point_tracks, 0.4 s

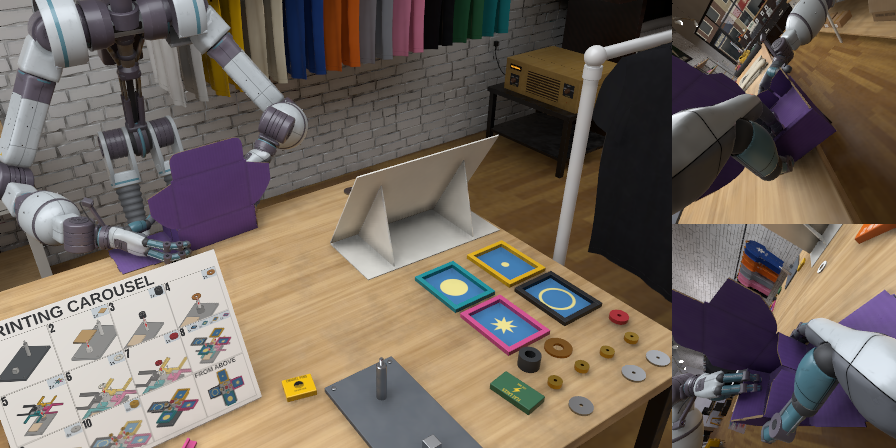R -437 10 1679, 82 -32 47, 56 57 -59, 119, tips 21 -24 144, 30 144 143, 8 148 142. L -256 -44 1754, 8 95 30, 85 -22 47, 26, tips 22 -38 152, 30 -84 154, 6 -84 154. Base. Camera 907, -4 -85 -52
0: (130.6, 241.2, 1.622)
1: (163.7, 212.2, 1.720)
2: (184.6, 241.8, 1.637)
3: (0.021, -0.024, 0.144)
4: (0.030, 0.144, 0.143)
5: (0.008, 0.148, 0.142)
10: (239.1, 166.0, 1.718)
11: (251.9, 205.7, 1.765)
12: (237.1, 209.1, 1.744)
13: (0.022, -0.038, 0.152)
14: (0.030, -0.084, 0.154)
15: (0.006, -0.084, 0.154)
base: (0.000, 0.000, 0.000)

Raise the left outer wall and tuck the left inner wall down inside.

0: (132.6, 245.5, 1.630)
1: (164.4, 214.1, 1.724)
2: (186.1, 243.1, 1.641)
3: (0.021, -0.022, 0.145)
4: (0.030, 0.142, 0.143)
5: (0.006, 0.148, 0.142)
10: (233.6, 171.6, 1.728)
11: (251.6, 210.6, 1.754)
12: (243.1, 213.8, 1.742)
13: (0.022, -0.046, 0.151)
14: (0.030, -0.075, 0.153)
15: (0.006, -0.079, 0.153)
